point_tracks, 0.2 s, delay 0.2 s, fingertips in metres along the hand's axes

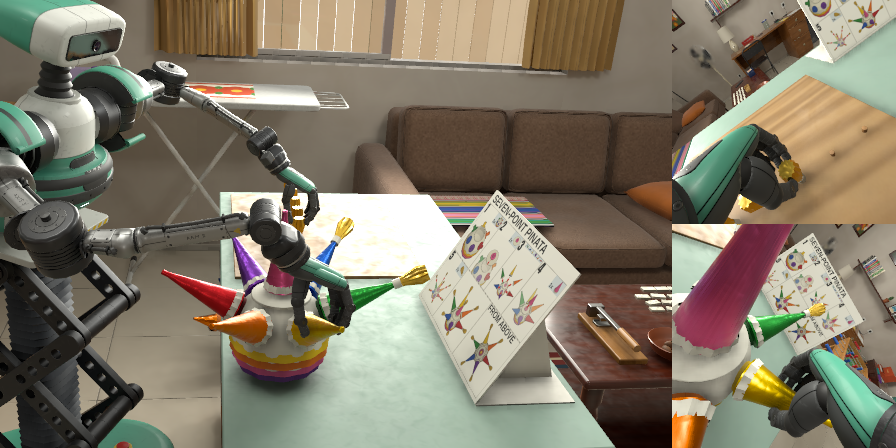R -27 172 1283, 0 98 21, 85 -11 52, 35, tips 15 19 124, 21 71 126, 4 67 126, -13 66 122, -28 63 109. L -93 -12 1963, -6 97 25, -100 -4 -5, 25, tips 15 -24 124, 21 -65 126, 4 -62 126, -13 -61 121, -28 -63 109. Base. Camera 801, 7 -92 -37
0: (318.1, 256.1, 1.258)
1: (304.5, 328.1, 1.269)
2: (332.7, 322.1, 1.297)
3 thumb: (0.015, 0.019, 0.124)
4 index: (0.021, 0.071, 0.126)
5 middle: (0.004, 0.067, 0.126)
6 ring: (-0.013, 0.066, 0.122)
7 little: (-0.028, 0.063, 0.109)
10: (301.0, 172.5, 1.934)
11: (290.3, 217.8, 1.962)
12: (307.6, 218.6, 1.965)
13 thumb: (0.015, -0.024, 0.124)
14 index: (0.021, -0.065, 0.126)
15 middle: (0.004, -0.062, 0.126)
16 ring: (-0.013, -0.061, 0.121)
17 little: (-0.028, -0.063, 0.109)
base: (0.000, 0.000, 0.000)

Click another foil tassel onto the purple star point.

0: (310.1, 257.3, 1.250)
1: (298.7, 328.1, 1.267)
2: (319.4, 325.5, 1.282)
3 thumb: (0.017, 0.045, 0.118)
4 index: (0.020, 0.058, 0.123)
5 middle: (0.005, 0.061, 0.123)
6 ring: (-0.013, 0.064, 0.122)
7 little: (-0.027, 0.065, 0.109)
10: (303.9, 164.1, 1.919)
11: (295.7, 210.2, 1.945)
12: (306.2, 210.9, 1.947)
13 thumb: (0.016, -0.042, 0.120)
14 index: (0.021, -0.054, 0.123)
15 middle: (0.004, -0.058, 0.123)
16 ring: (-0.013, -0.058, 0.121)
17 little: (-0.028, -0.060, 0.109)
